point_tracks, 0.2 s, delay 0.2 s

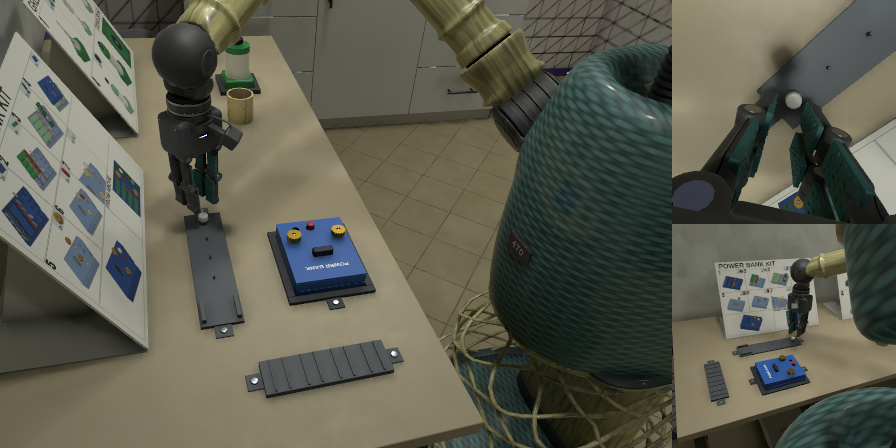R -226 -51 921, -8 78 62, -66 43 -62, 25. Camera 609, 9 -78 -62
0: (190.2, 126.4, 0.847)
1: (206.8, 186.5, 0.935)
2: (184.6, 197.3, 0.907)

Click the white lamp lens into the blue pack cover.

0: (187.1, 128.3, 0.849)
1: (203.0, 188.0, 0.937)
2: (181.4, 199.1, 0.909)
